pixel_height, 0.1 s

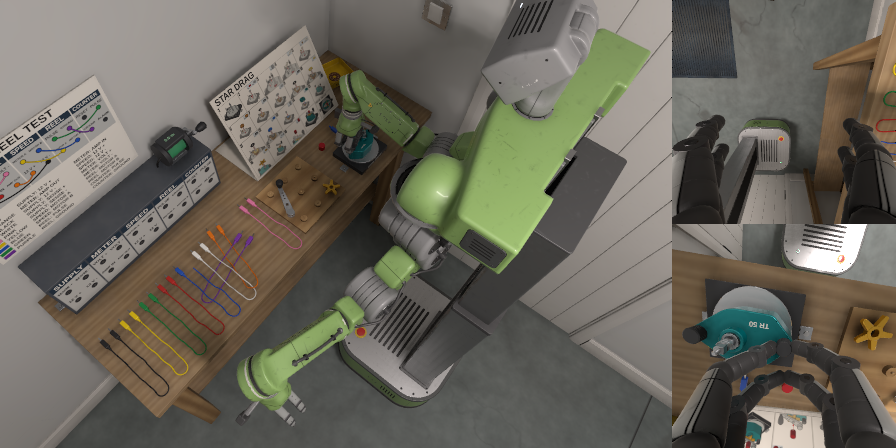R 94 1226 939, -1 100 0, -47 0 -88, 12, tips 19 -14 146, 18 14 146, -18 5 143, -18 -6 143. L -95 1157 166, 0 100 1, -79 -1 62, 126, tips 18 74 147, 18 -74 147, -18 -74 147, -18 74 147. Base. Camera 1309, 4 88 47, 100 -4 0

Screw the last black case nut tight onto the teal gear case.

R349142083499548499488t500509496i500488495m500492497r500508497 L271393152 B500500500
